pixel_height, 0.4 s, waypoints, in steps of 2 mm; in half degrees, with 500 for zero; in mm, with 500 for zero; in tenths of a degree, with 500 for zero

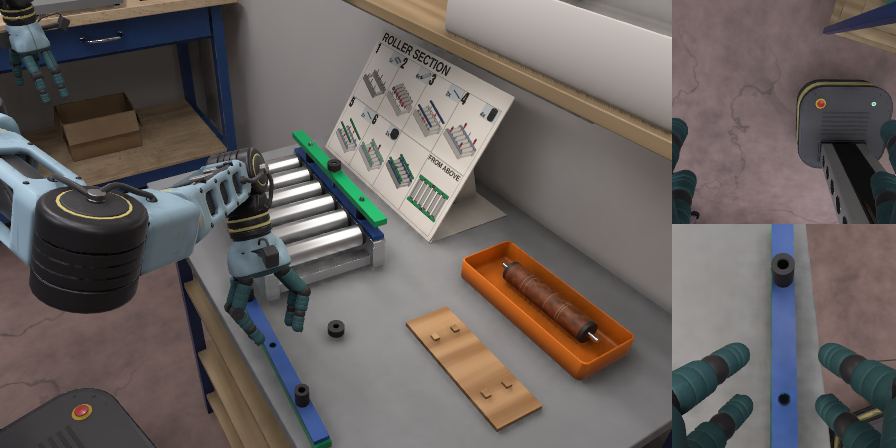R -87 610 585, 21 86 -46, -90 0 -43, 40, tips 19 -28 131, 19 28 131, -19 28 131, -19 -29 131. L -612 489 1149, 0 100 0, 71 0 -71, 112, tips 19 66 131, 19 -66 131, -19 -66 131, -19 66 131. Base. Camera 1482, 0 59 81, 100 0 0

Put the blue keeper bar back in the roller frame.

R274345415501500500499i500500500m500500500r500500500 L040085497 B500500500
